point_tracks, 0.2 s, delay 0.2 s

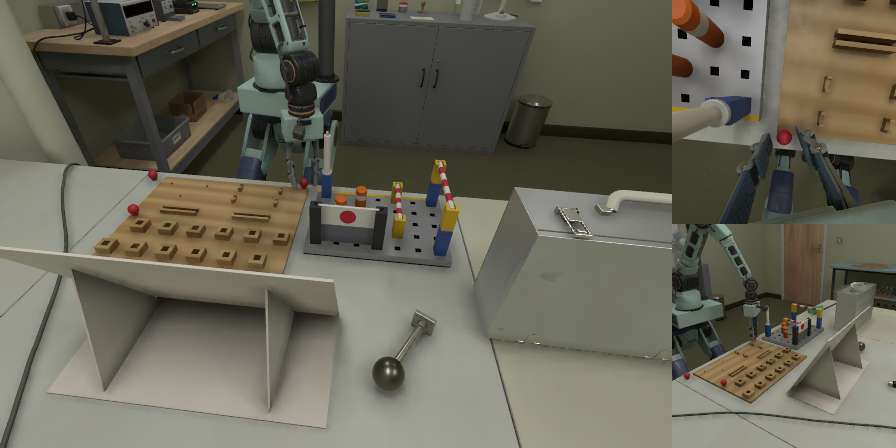R -87 -124 936, -3 78 62, -96 14 -22, 43. Base. Camera 533, 3 -78 -63
0: (301.4, 135.8, 0.862)
1: (314.3, 176.1, 0.943)
2: (291.4, 178.7, 0.929)
base: (0.000, 0.000, 0.000)

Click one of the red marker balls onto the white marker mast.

0: (301.4, 135.7, 0.862)
1: (308.9, 176.6, 0.940)
2: (296.8, 178.0, 0.932)
